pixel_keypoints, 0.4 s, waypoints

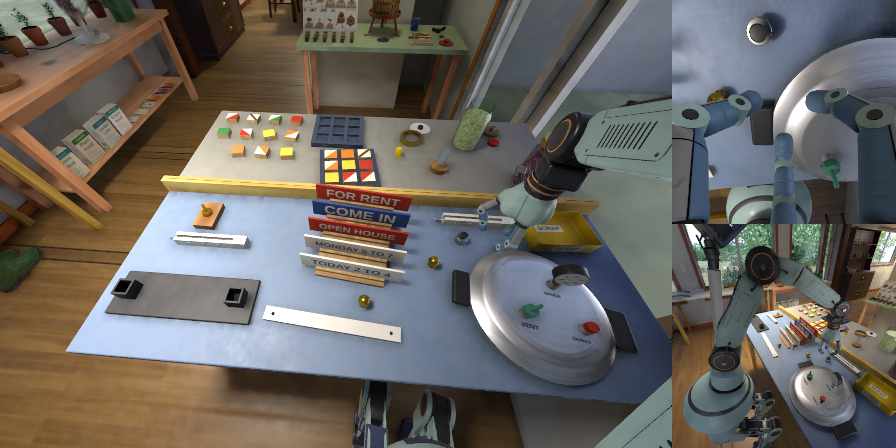R 375 23 570, 0 58 81, 71 57 -41, 42, tips 0 -29 147, 26 15 146, -25 14 146. Base. Head 15 54. Camera 604, 0 -59 -81

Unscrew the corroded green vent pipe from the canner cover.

R753555319690573368716620334t500500500i500500500m500500500 B500500500
